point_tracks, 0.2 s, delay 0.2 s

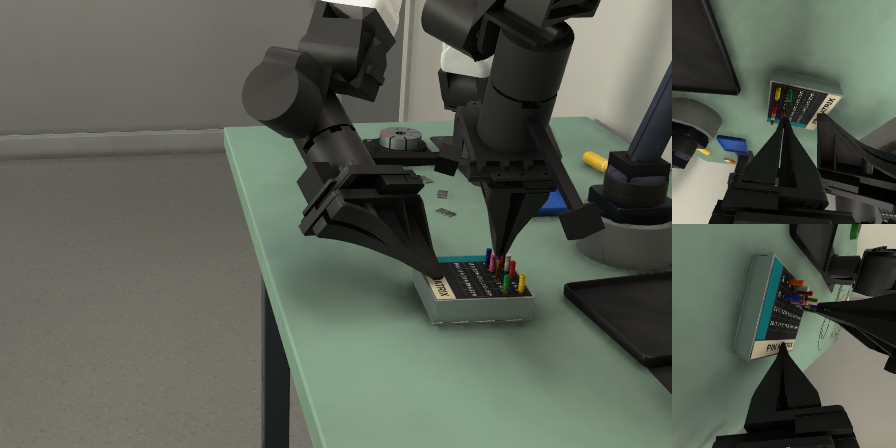R 88 40 850, 42 80 -43, 51 -60 -61, 0. L 147 17 833, -7 70 71, -99 3 -13, 4. Camera 397, 3 -92 -39
0: (373.9, 164.5, 0.901)
1: (425.6, 273.3, 0.856)
2: (438.4, 260.7, 0.844)
10: (530.3, 138.9, 0.747)
11: (487.5, 242.1, 0.832)
12: (513.3, 241.3, 0.835)

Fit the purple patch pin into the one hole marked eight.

10: (529.8, 143.6, 0.749)
11: (489.1, 246.0, 0.833)
12: (510.9, 245.3, 0.836)
